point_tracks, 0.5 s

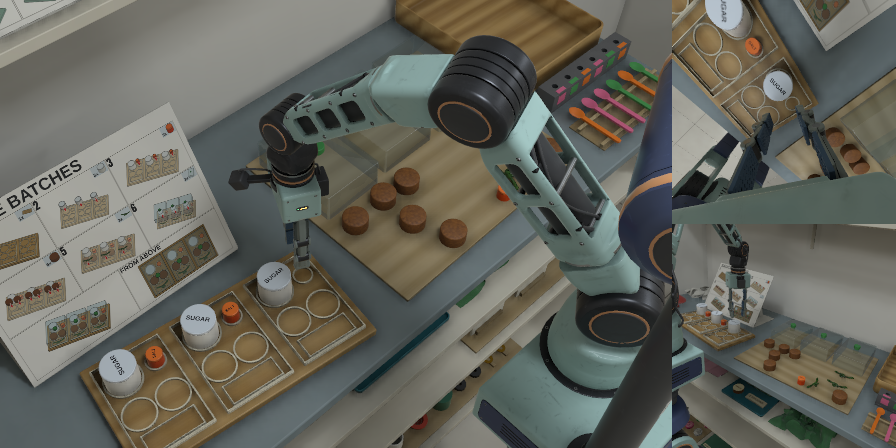R -64 35 1391, 0 62 79, -29 -75 59, 42. Base. Camera 1251, 0 -62 -79
0: (293.7, 197.6, 1.296)
1: (301.2, 259.3, 1.372)
2: (291.2, 230.2, 1.409)
base: (0.000, 0.000, 0.000)

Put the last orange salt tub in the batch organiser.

0: (364.8, 165.2, 1.331)
1: (370.4, 226.8, 1.407)
2: (356.4, 200.0, 1.443)
